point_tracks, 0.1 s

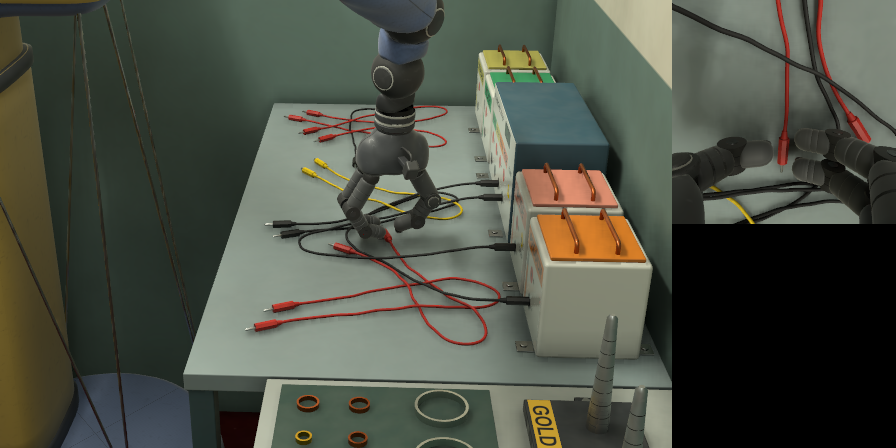R 81 11 1532, -3 87 49, -97 10 -23, 18, tips 0 -21 158, 15 19 160, -15 19 160. Base. Camera 682, 0 -90 -43
0: (391.2, 160.8, 1.473)
1: (398.3, 228.7, 1.536)
2: (375.4, 231.0, 1.528)
3: (0.000, -0.021, 0.158)
4: (0.015, 0.019, 0.160)
5: (-0.015, 0.019, 0.160)
base: (0.000, 0.000, 0.000)

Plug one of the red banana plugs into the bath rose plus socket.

0: (392.1, 171.7, 1.478)
1: (400.3, 238.8, 1.541)
2: (376.6, 241.4, 1.532)
3: (0.000, -0.022, 0.159)
4: (0.015, 0.020, 0.161)
5: (-0.015, 0.020, 0.161)
base: (0.000, 0.000, -0.001)
